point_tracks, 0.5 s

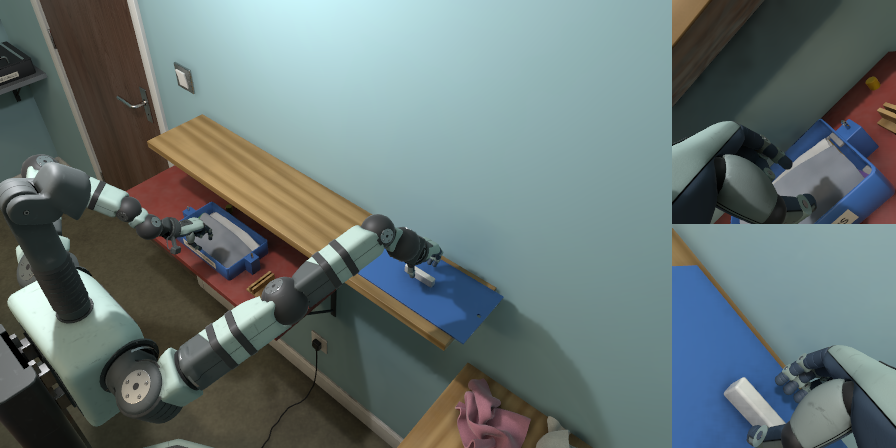R 198 101 1271, 5 68 73, 66 -57 49, 44, tips 13 11 105, 18 67 105, 3 68 105, -10 68 102. L -398 55 1626, 24 62 75, -64 68 -36, 18, tips 13 -18 104, 13 -61 105, 5 -36 62, -8 -34 56. Base. Camera 2116, 1 -73 -69
0: (422.3, 231.4, 1.184)
1: (410.7, 273.7, 1.255)
2: (426.5, 257.3, 1.287)
3: (0.013, 0.011, 0.105)
4: (0.018, 0.067, 0.105)
5: (0.003, 0.068, 0.105)
6: (-0.010, 0.068, 0.102)
10: (185.9, 216.5, 1.536)
11: (199.0, 245.7, 1.619)
12: (208.1, 236.9, 1.633)
13: (0.013, -0.018, 0.104)
14: (0.013, -0.061, 0.105)
15: (0.005, -0.036, 0.062)
16: (-0.008, -0.034, 0.056)
base: (0.000, 0.000, 0.000)

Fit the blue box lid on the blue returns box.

0: (422.8, 233.4, 1.189)
1: (411.1, 275.6, 1.260)
2: (426.8, 259.3, 1.292)
10: (186.1, 216.5, 1.536)
11: (199.1, 245.7, 1.619)
12: (208.2, 237.0, 1.633)
13: (0.013, -0.017, 0.104)
14: (0.013, -0.060, 0.105)
